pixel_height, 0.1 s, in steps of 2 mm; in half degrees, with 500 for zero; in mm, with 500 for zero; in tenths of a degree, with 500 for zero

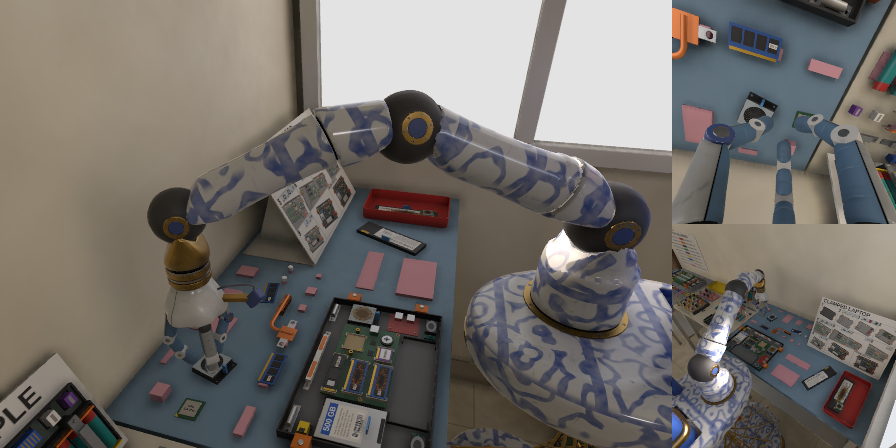R -208 520 488, 0 100 -2, -49 -2 -87, 28, tips 0 -22 147, 19 11 146, -19 11 147. Base. Camera 1401, 0 50 87, 100 0 0

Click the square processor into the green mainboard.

R192380425501476502499i500500499m500500500 B500500500
